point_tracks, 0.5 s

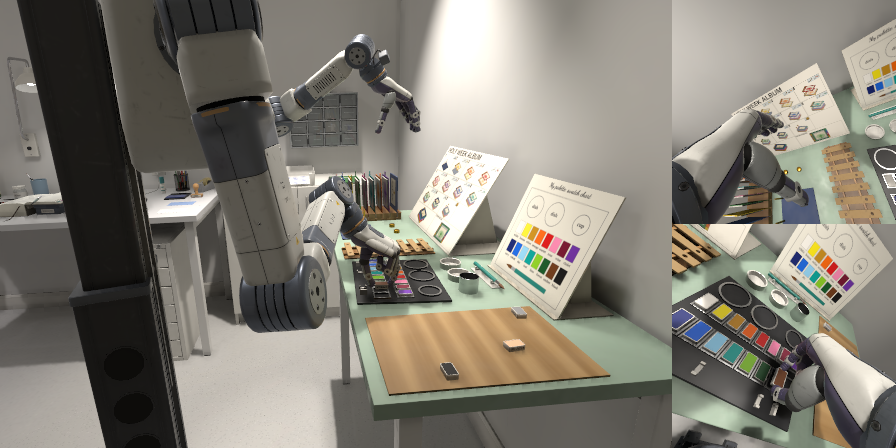R 100 127 871, 3 96 27, 100 -3 0, 14, tips 15 27 124, 15 68 125, 7 45 63, -10 43 56, -22 42 51. L 170 -262 1075, 3 96 28, -94 12 -32, 96, tips 15 12 123, 21 -106 124, 4 -106 125, -13 -107 122, -28 -104 102. Base. Camera 398, -3 -96 -28
0: (380.1, 228.5, 0.839)
1: (372.4, 280.4, 0.871)
2: (387.7, 279.9, 0.871)
3: (0.015, 0.027, 0.124)
4: (0.015, 0.068, 0.125)
5: (0.007, 0.045, 0.063)
6: (-0.010, 0.043, 0.056)
7: (-0.022, 0.042, 0.051)
10: (397.7, 81.0, 1.042)
11: (377.9, 128.3, 1.057)
12: (415.6, 126.5, 1.094)
13: (0.015, 0.012, 0.123)
14: (0.021, -0.106, 0.124)
15: (0.004, -0.106, 0.125)
16: (-0.013, -0.107, 0.122)
17: (-0.028, -0.104, 0.102)
base: (0.000, 0.000, 0.000)

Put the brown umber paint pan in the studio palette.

0: (379.2, 231.9, 0.842)
1: (374.7, 283.4, 0.875)
2: (383.6, 283.1, 0.875)
3: (0.015, 0.036, 0.122)
4: (0.016, 0.058, 0.123)
5: (0.007, 0.044, 0.063)
6: (-0.010, 0.042, 0.056)
7: (-0.021, 0.041, 0.051)
10: (397.6, 81.1, 1.043)
11: (377.8, 128.4, 1.057)
12: (415.5, 126.5, 1.094)
